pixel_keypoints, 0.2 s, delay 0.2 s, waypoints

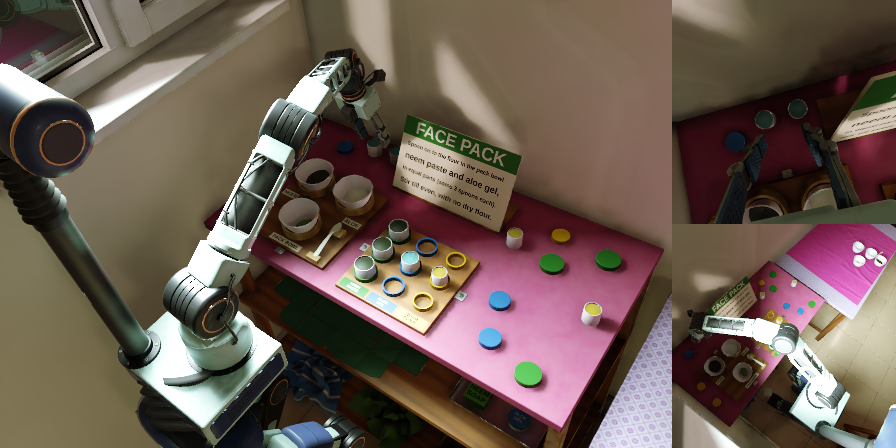R 100 -237 1663, 31 48 82, 77 38 -51, 61. Base. Camera 1146, -13 -68 -72

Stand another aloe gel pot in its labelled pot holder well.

R524315525524350524548363524 B500500500
